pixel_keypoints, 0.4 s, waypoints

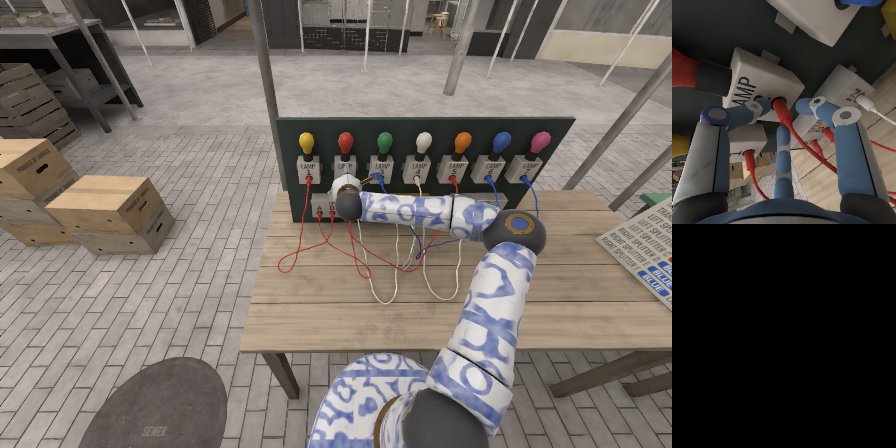R 31 -136 842, -1 -37 93, -2 93 37, 34, tips 0 -26 146, 21 12 146, -22 12 147. Base. Head 0 46. Camera 774, 0 -70 -72

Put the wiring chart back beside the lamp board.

R511458407510426415509457423t500500500i501501500m500501499 B500500500 E499500
